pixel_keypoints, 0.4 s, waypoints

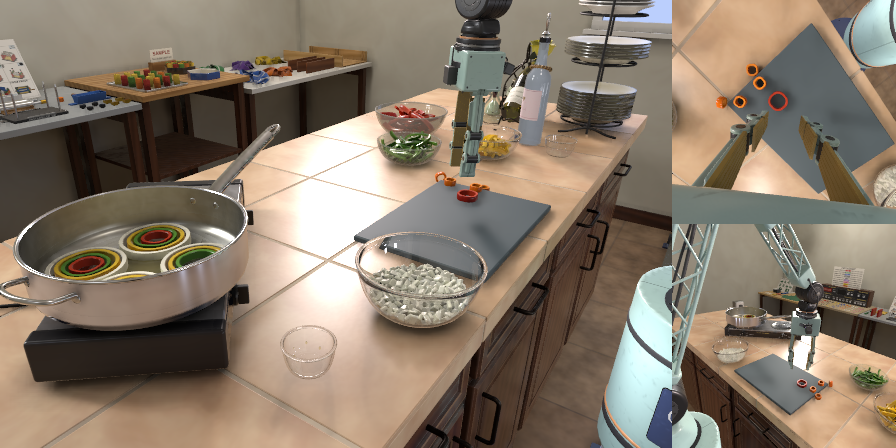R 285 -142 1183, -2 91 41, 9 41 -91, 62. Base. Camera 493, 0 -90 -43

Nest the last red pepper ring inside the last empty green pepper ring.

R639338521627406521639424523 B500500500
